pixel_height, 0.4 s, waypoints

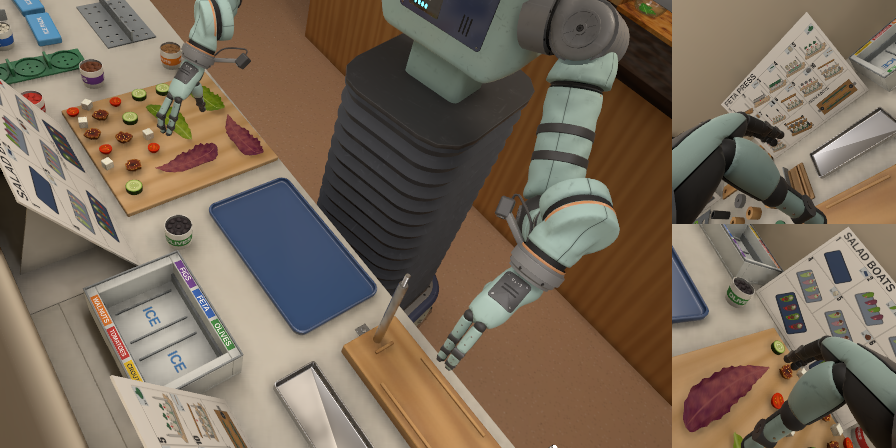R -166 806 903, 1 100 -3, -57 -2 -82, 81, tips 13 -10 103, 18 89 104, 3 90 105. L 282 623 362, 0 100 0, 69 0 73, 81, tips 13 10 103, 18 -89 104, 3 -90 105. Base. Camera 908, 13 76 64, 98 -17 0

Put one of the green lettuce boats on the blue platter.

R163095078503506501500t500500500i500500500 L467333286 B500500500
